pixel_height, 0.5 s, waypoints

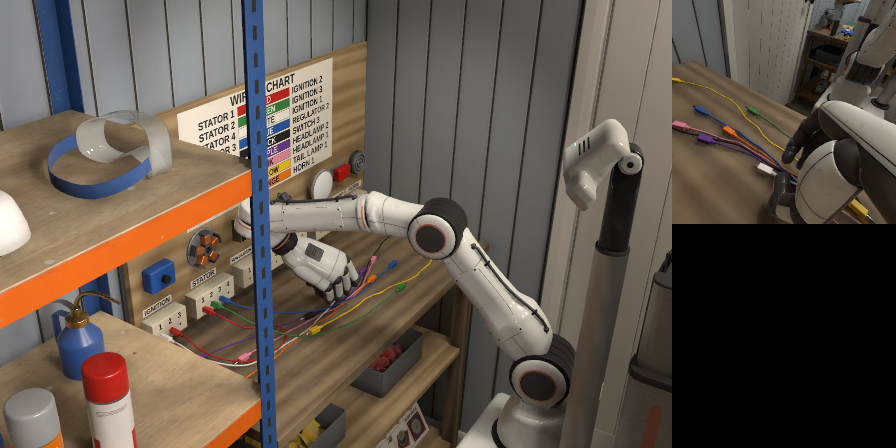R 0 972 1598, 14 91 40, 94 0 -33, 5, tips 24 47 154, 25 86 157, 9 61 105, -14 57 94, -31 55 85. Base. Camera 1011, 0 45 89, 100 -1 0

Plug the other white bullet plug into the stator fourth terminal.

R334292027501501499499t500500500i500500500m500500500r500500500l500500500 B500500500
